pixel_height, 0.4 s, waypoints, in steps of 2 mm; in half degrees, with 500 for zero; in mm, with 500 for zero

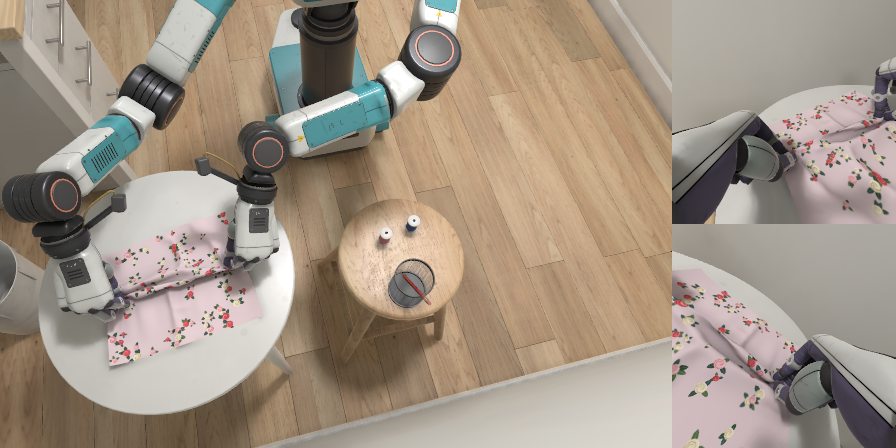R -351 753 176, 0 100 -3, 30 -3 -95, 0, tips 16 44 120, 24 56 121, 6 55 122, -8 29 64, -17 31 56. L -161 745 248, -43 89 -16, -29 3 96, 0, tips 23 -50 121, 16 -58 121, 7 -34 72, -8 -28 64, -17 -31 56. Camera 1387, 3 92 40, 100 -3 0

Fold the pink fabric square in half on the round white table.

R117298317500500500501t500508497i499496498m500497499r500499499l500500501 L230259321500500500500t497473483i506531485m500501498r500500499l501501501
